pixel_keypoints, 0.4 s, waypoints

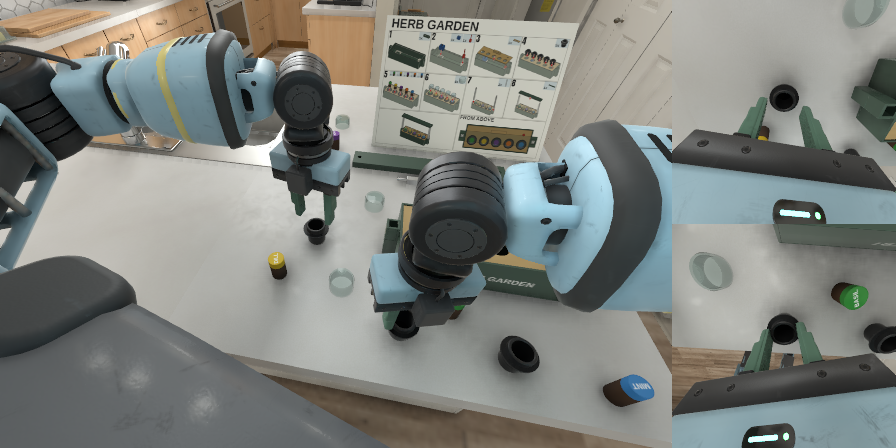R 93 127 389, -3 67 74, 99 -6 8, 34. L -37 -21 502, 1 68 74, 91 30 -28, 46. Base. Head 26 47. Camera 1341, 0 -68 -73

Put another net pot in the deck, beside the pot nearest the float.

R649482389602583419616582412 L473393499 B500500500 E499499
